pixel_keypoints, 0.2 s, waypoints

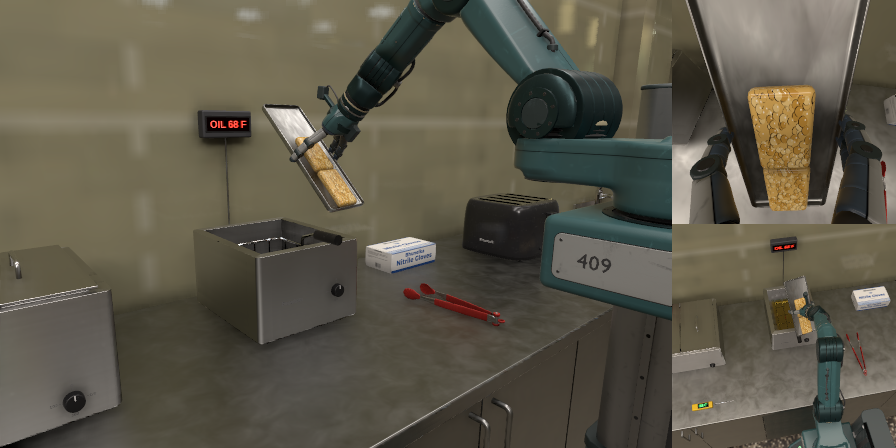R -43 -144 991, -55 59 59, 64 -16 75, 105, tips 0 -59 123, 10 60 124, -10 60 124. Camera 461, 0 -98 -21

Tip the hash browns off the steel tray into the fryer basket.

R502339537449388546483386532t500530503i500475505m500475505
